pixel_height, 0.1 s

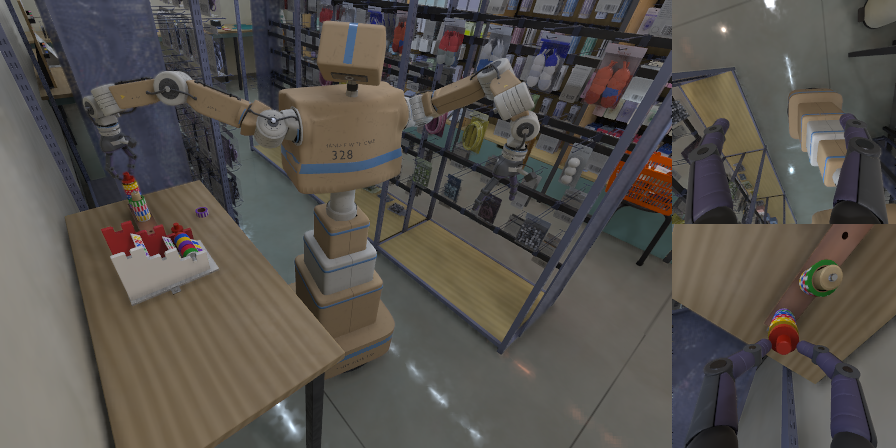R -708 602 1050, 0 100 0, -32 0 -95, 29, tips 0 -23 146, 0 23 146. L 507 537 860, 0 100 0, -91 0 -42, 126, tips 0 75 146, 0 -74 147. Base. Camera 772, 3 60 80, 100 -5 0

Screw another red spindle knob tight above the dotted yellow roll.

R124173170500447500501t500500500i500500500 L494200235 B500500500
